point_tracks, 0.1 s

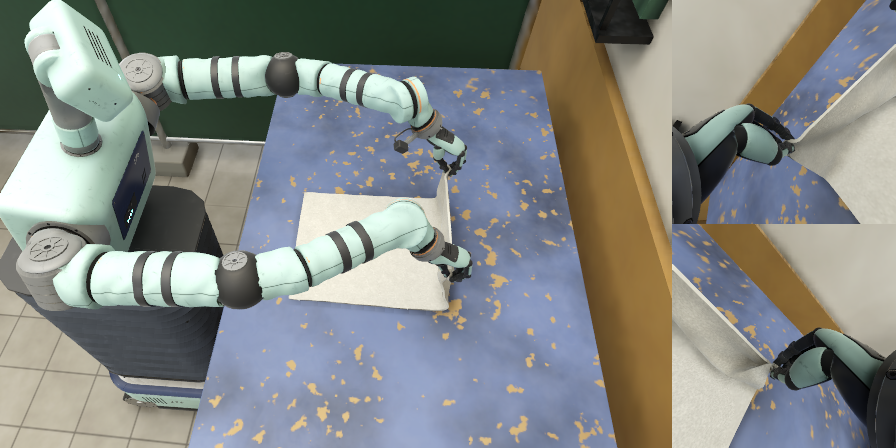R 224 100 974, 7 58 81, 98 11 -15, 0, tips 15 35 103, 18 49 106, 5 45 104. L 243 -119 1082, 8 57 82, -98 -13 18, 0, tips 13 -39 102, 18 -47 105, 2 -43 103. Base. Camera 979, -4 -57 -82
0: (456.9, 240.1, 0.876)
1: (443.5, 272.9, 0.975)
2: (453.8, 274.1, 0.972)
3: (0.015, 0.035, 0.103)
4: (0.018, 0.049, 0.106)
5: (0.005, 0.045, 0.104)
10: (452.1, 129.1, 0.984)
11: (441.2, 168.4, 1.084)
12: (450.5, 169.4, 1.080)
13: (0.013, -0.039, 0.102)
14: (0.018, -0.047, 0.105)
15: (0.002, -0.043, 0.103)
base: (0.000, 0.000, 0.000)

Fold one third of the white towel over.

0: (456.9, 240.2, 0.876)
1: (443.5, 273.0, 0.975)
2: (453.9, 274.3, 0.972)
3: (0.019, 0.069, 0.082)
4: (0.016, 0.022, 0.091)
5: (0.004, 0.034, 0.098)
10: (452.2, 128.9, 0.984)
11: (441.2, 168.2, 1.084)
12: (450.5, 169.2, 1.080)
13: (0.018, -0.069, 0.082)
14: (0.016, -0.024, 0.092)
15: (0.004, -0.036, 0.099)
